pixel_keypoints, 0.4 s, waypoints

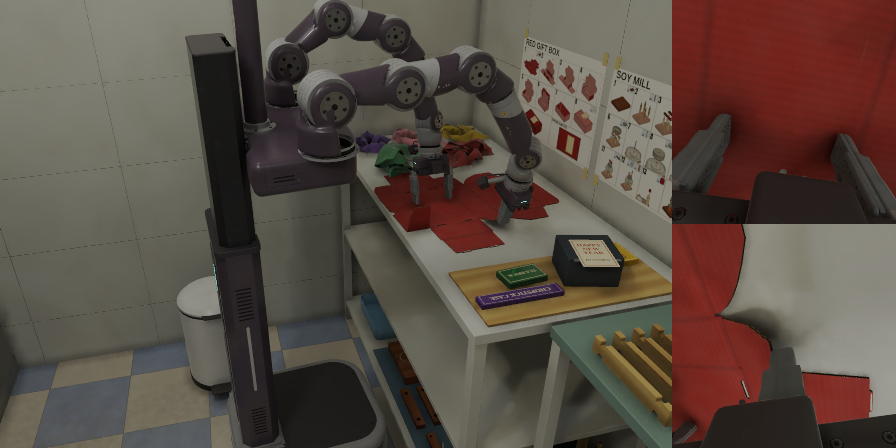R 444 -15 1559, -5 69 72, 27 70 -66, 0. L 284 -80 1734, 9 95 30, -96 16 -24, 94. Base. Camera 768, -3 -88 -47

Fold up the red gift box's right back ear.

R671422512658467512661475512 L593401502577466500612458501 B500500500
